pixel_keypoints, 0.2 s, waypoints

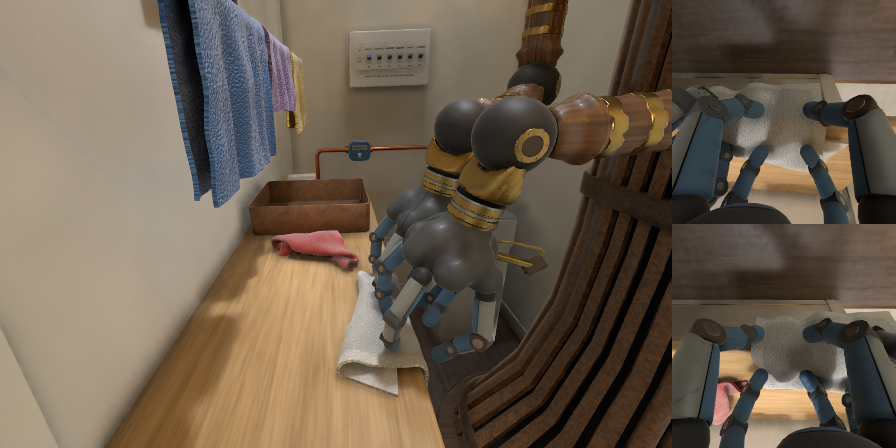R 117 105 614, -26 89 37, -69 9 -72, 75, tips 0 -47 179, 46 0 179, -1 47 179, -47 0 179. L 112 148 486, -27 86 43, 66 50 -57, 74, tips 0 47 179, 47 0 179, 0 -47 179, -47 0 179. Base. Camera 1202, -3 -93 -36

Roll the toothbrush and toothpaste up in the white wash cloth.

R586498502576578499549594506t500500500i501500500m503499501r500500500 L611551500602684503553623498t500500500i501500500m500500500r499500500 B500500500
